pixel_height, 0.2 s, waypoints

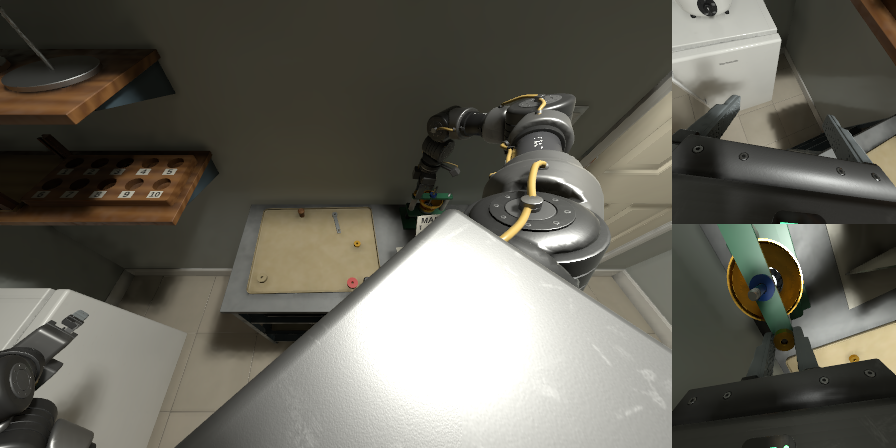R 323 635 619, 0 100 0, -16 0 -99, 25. L -547 472 67, -61 69 38, 54 0 84, 110. Base. Head -41 54. Camera 810, 0 81 59, 100 0 0

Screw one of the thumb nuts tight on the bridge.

R417191175500557500490 L044343337500499500500 B500500500 E502500
